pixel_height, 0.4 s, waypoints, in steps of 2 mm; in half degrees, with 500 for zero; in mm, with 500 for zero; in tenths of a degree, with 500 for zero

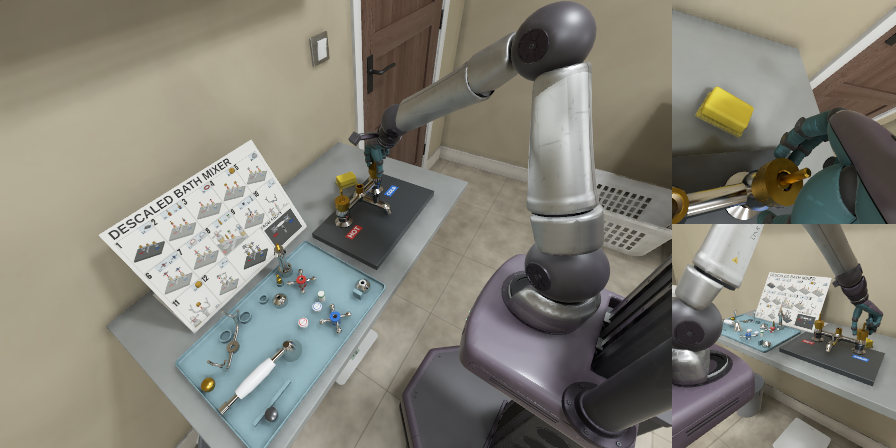R 74 577 813, 1 100 -1, -27 1 96, 48, tips 15 15 124, 24 78 125, 6 79 125, -10 40 66, -21 39 59. Base. Camera 1504, -6 71 71, 100 9 0

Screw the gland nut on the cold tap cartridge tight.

R374167464500416501501t500500500i500500500m500501500r500500500l500500500 B500500500
